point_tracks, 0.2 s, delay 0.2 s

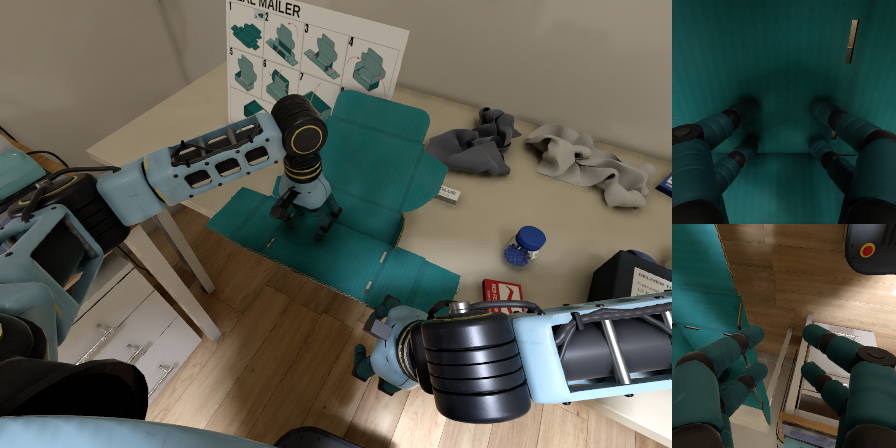R 61 162 460, -19 26 95, -45 83 -32, 30, tips 18 -23 131, 19 23 131, -19 23 131, -19 -23 131. L -53 -3 644, 0 61 79, -88 -37 29, 45, tips 19 31 131, 19 -30 131, -19 -31 131, -19 30 131. Base. Head 20 52. Camera 1302, 0 -62 -79
0: (415.4, 348.2, 0.346)
1: (386.2, 323.3, 0.468)
2: (371.5, 357.2, 0.452)
3: (0.018, -0.023, 0.131)
4: (0.019, 0.023, 0.131)
5: (-0.019, 0.023, 0.131)
6: (-0.019, -0.023, 0.131)
10: (303.2, 176.6, 0.549)
11: (293.8, 215.4, 0.653)
12: (322.5, 227.6, 0.635)
13: (0.019, 0.031, 0.131)
14: (0.019, -0.030, 0.131)
15: (-0.019, -0.031, 0.131)
16: (-0.019, 0.030, 0.131)
base: (0.000, 0.000, 0.000)
head: (0.351, 0.907)

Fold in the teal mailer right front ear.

0: (419.3, 319.9, 0.396)
1: (392.0, 304.2, 0.518)
2: (378.9, 334.3, 0.501)
10: (303.7, 181.8, 0.558)
11: (292.7, 218.6, 0.662)
12: (323.7, 232.1, 0.642)
13: (0.019, 0.033, 0.131)
14: (0.019, -0.035, 0.132)
15: (-0.019, -0.031, 0.132)
16: (-0.019, 0.030, 0.132)
